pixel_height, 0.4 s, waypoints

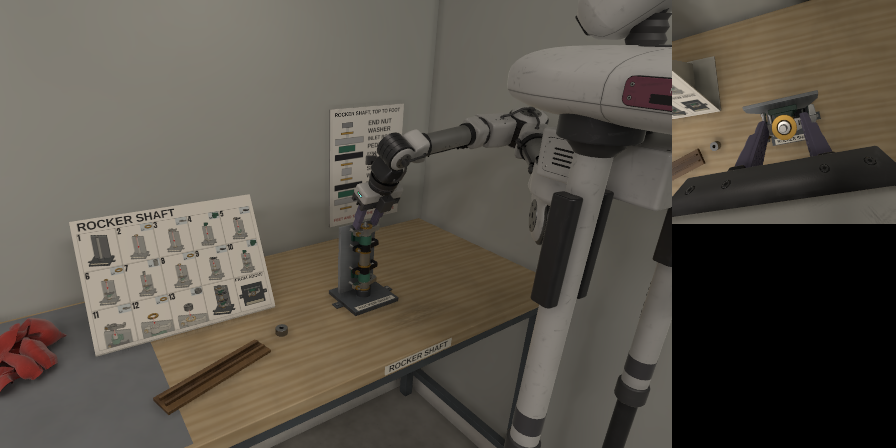R 80 434 1081, -24 90 37, 84 0 54, 44. Base. Camera 654, 0 38 93, 100 -1 0

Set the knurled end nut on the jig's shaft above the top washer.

R375225230500500500500 B500500500
